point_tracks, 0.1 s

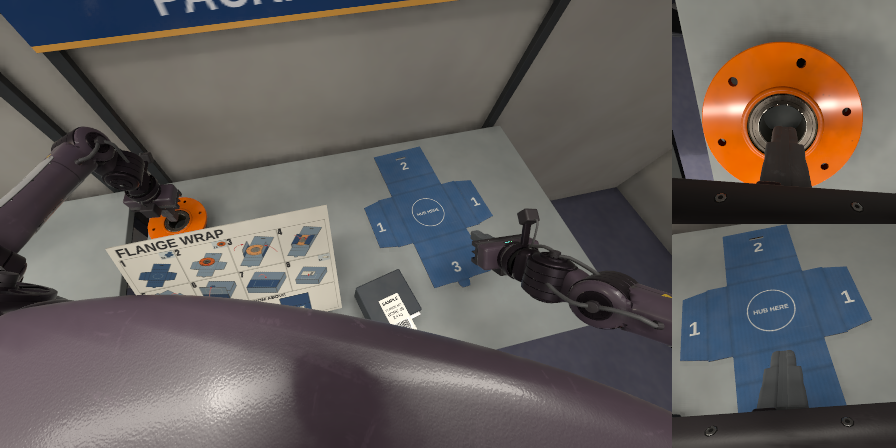R 325 28 686, -11 -28 95, 99 -13 7, 0. L -447 -20 810, 0 44 90, 100 -7 4, 0. Base. Head 12 62. Camera 773, 0 -47 -88
0: (510.4, 255.4, 0.572)
1: (471.4, 235.8, 0.685)
2: (479.7, 234.6, 0.687)
10: (146.5, 192.1, 0.702)
11: (175.2, 215.3, 0.811)
12: (167.7, 215.8, 0.810)
base: (0.000, 0.000, 0.000)
head: (0.201, 1.082)

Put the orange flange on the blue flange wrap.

10: (148.4, 193.7, 0.708)
11: (176.6, 216.5, 0.816)
12: (169.2, 217.0, 0.816)
